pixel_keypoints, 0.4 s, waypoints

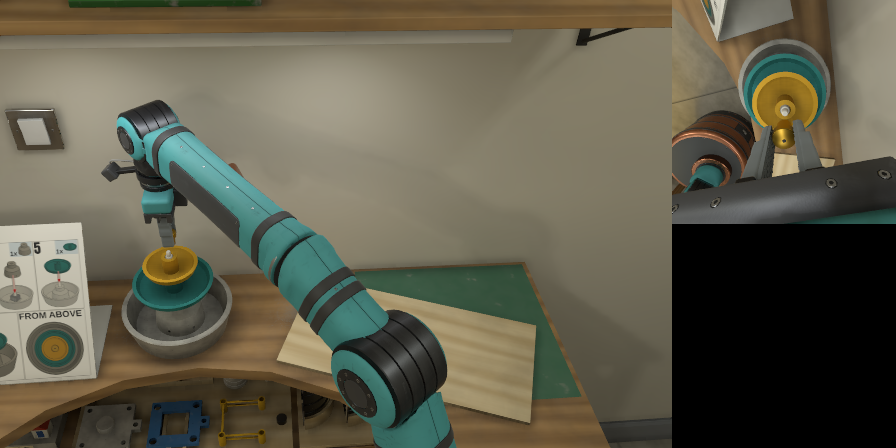R -308 20 1203, -2 77 64, -8 -64 77, 23. Camera 1034, 3 -77 -64

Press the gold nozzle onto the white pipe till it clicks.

R320441507329524514330514499
